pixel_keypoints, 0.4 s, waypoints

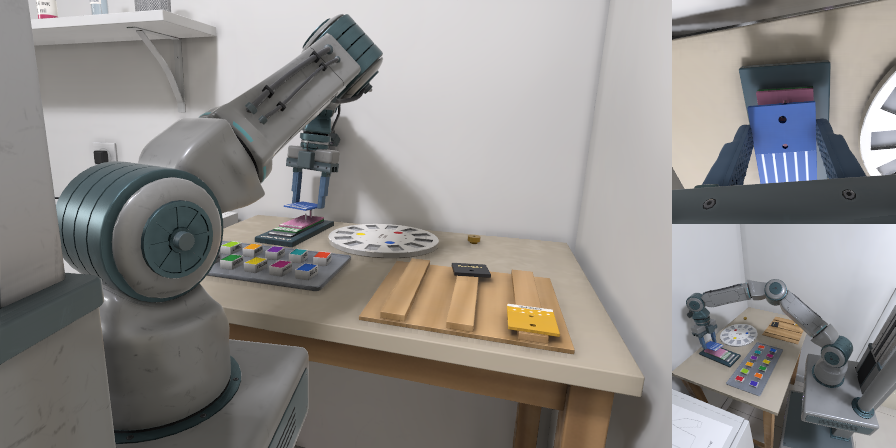R -63 -53 1034, -12 97 19, 91 18 -37, 54. Base. Camera 255, 1 -97 -23

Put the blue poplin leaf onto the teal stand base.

R477393503460467501484474504 B500500501
